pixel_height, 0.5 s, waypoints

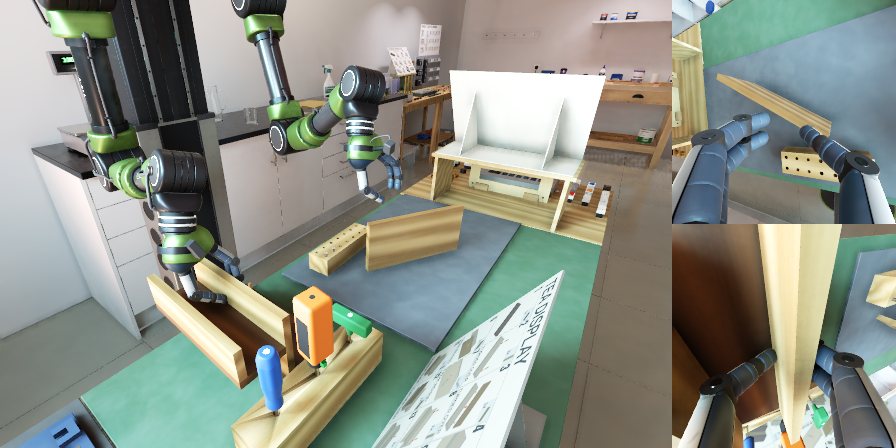R -213 419 537, 43 90 10, 57 -36 74, 12, tips 0 -15 145, 12 14 147, -12 14 147. L 115 310 766, 48 87 9, -67 43 -60, 33, tips 0 26 146, 12 -24 147, -12 -25 147. Base. Camera 534, -1 46 89, 100 1 0

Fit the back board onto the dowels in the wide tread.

R226290114500500500488t500505498i500495498m500495498 L403192208488436529499t500500500i500500500m500500500 B500500500
